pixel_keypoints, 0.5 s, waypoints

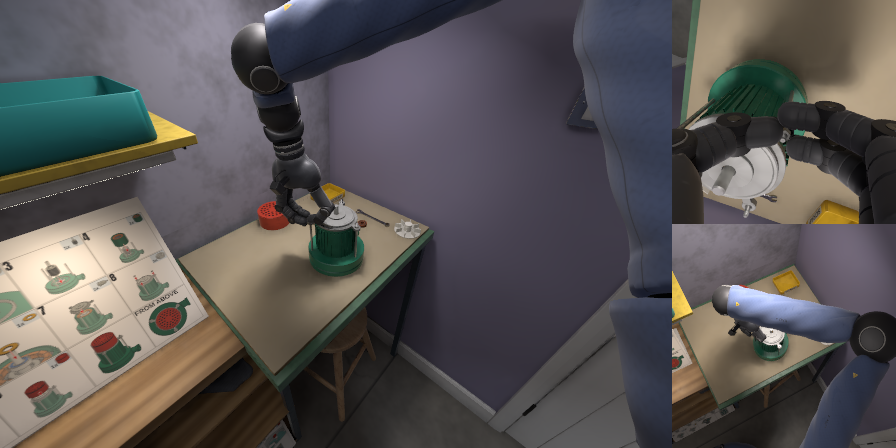R -68 -6 641, 14 77 62, -90 -17 41, 0, tips 0 -12 159, 15 5 157, -15 13 161. Base. Head -8 36. Camera 535, 0 -80 -59

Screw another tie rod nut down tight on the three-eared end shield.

R464429499480490514469497485t500495500i500511502m500504499 B500500500 E500500
